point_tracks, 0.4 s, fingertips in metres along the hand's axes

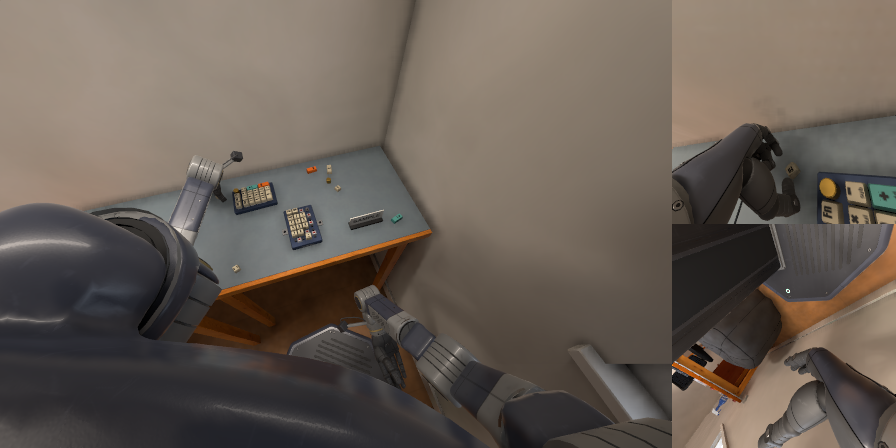R 167 445 645, 34 63 -70, 12 71 70, 96, tips 15 -12 123, 21 106 124, 4 106 125, -13 107 122, -28 104 102. L -403 -99 783, -4 49 87, 77 58 -28, 20, tips 17 -22 106, 17 -72 108, 6 -44 75, -10 -40 66, -21 -39 59. Base. Camera 1438, 0 -52 -86
0: (375.2, 340.4, 0.728)
1: (396.5, 378.1, 0.604)
2: (393.7, 387.4, 0.685)
3 thumb: (0.015, -0.012, 0.123)
4 index: (0.021, 0.106, 0.124)
5 middle: (0.004, 0.106, 0.125)
6 ring: (-0.013, 0.107, 0.122)
7 little: (-0.028, 0.104, 0.102)
10: (198.8, 169.1, 0.678)
11: (219.3, 196.9, 0.777)
12: (211.9, 190.4, 0.788)
13 thumb: (0.017, -0.022, 0.106)
14 index: (0.017, -0.072, 0.108)
15 middle: (0.006, -0.044, 0.075)
16 ring: (-0.010, -0.040, 0.066)
17 little: (-0.021, -0.039, 0.059)
base: (0.000, 0.000, 0.000)

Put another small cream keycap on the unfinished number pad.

0: (375.3, 340.5, 0.728)
1: (396.6, 378.2, 0.604)
2: (393.8, 387.5, 0.685)
10: (199.7, 170.7, 0.685)
11: (219.7, 198.0, 0.784)
12: (212.3, 191.5, 0.795)
15 middle: (0.007, -0.044, 0.074)
